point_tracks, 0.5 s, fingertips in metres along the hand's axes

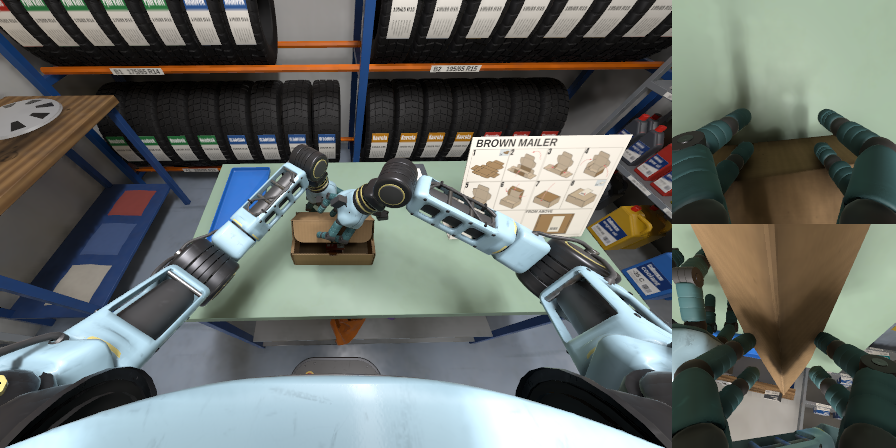R -21 -2 561, -57 32 76, 0 92 -39, 52, tips 18 -33 131, 19 35 131, -19 33 131, -19 -33 131. L -24 -54 710, 17 39 91, 99 -6 -16, 59, tips 19 38 131, 19 -37 131, -19 -38 132, -19 39 132. Base. Head 0 55. Camera 1491, 0 -57 -82
0: (357.8, 203.9, 0.470)
1: (327.0, 209.5, 0.575)
2: (326.4, 235.8, 0.547)
3 thumb: (0.018, -0.033, 0.131)
4 index: (0.019, 0.035, 0.131)
5 middle: (-0.019, 0.033, 0.131)
6 ring: (-0.019, -0.033, 0.131)
10: (318.4, 185.7, 0.602)
11: (339.8, 205.1, 0.704)
12: (315.3, 206.9, 0.717)
13 thumb: (0.019, 0.038, 0.131)
14 index: (0.019, -0.037, 0.131)
15 middle: (-0.019, -0.038, 0.132)
16 ring: (-0.019, 0.039, 0.132)
base: (0.000, 0.000, 0.000)
head: (0.002, 0.959)

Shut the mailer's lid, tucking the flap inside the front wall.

0: (356.9, 216.9, 0.490)
1: (327.3, 219.7, 0.593)
2: (326.8, 241.2, 0.573)
3 thumb: (0.018, -0.033, 0.130)
4 index: (0.019, 0.031, 0.132)
10: (318.4, 186.0, 0.602)
11: (339.9, 205.3, 0.704)
12: (315.2, 207.1, 0.717)
14 index: (0.019, -0.038, 0.131)
15 middle: (-0.019, -0.038, 0.131)
16 ring: (-0.019, 0.038, 0.131)
